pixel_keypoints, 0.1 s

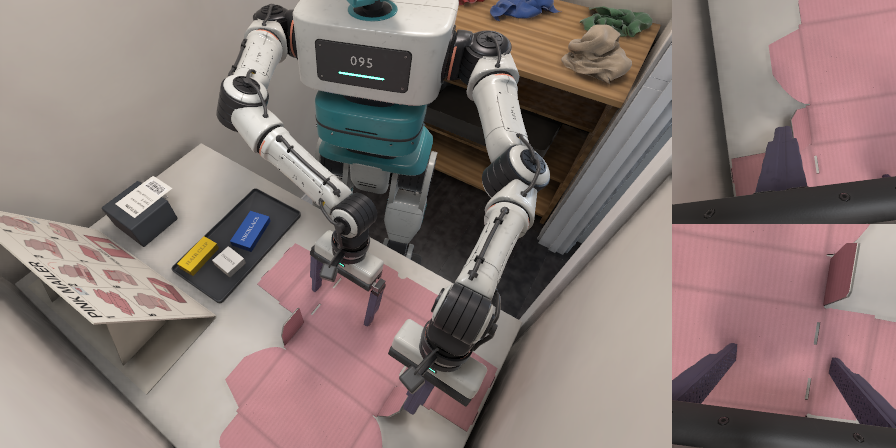R 13 167 854, -7 70 71, -81 -46 37, 127. L 130 305 674, -12 74 66, -81 -46 37, 0. Base. Camera 800, -3 -60 -80

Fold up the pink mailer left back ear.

R511570516534648516477592514 L581705516556748518565759519
